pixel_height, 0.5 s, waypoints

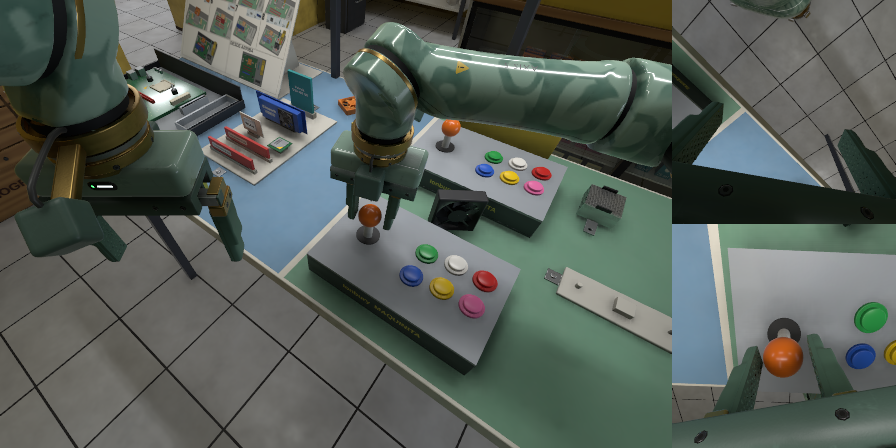R 52 364 316, -1 100 1, 93 1 -37, 44. L -160 262 186, 0 100 0, -100 0 0, 110. Base. Camera 464, 0 77 63, 100 0 0

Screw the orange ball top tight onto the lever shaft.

R370214100500373499500 L173246202 B500500500
